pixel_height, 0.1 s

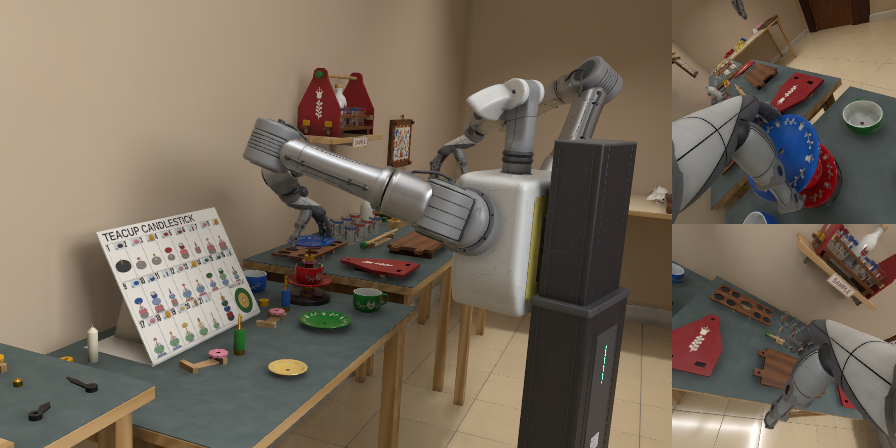R 365 239 2115, 0 100 0, -76 0 65, 104, tips 9 -10 133, 25 112 135, 7 113 135, -11 113 131. L -45 404 1846, 6 100 0, -66 4 -75, 104, tips 8 16 129, 25 -120 130, 7 -124 127, -11 -121 127. Base. Camera 570, 1 19 98, 100 -5 0

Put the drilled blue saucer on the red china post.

R448178331500500500500 L311242165501499500500t496474504i497519505m501506501r501510503 B500500500
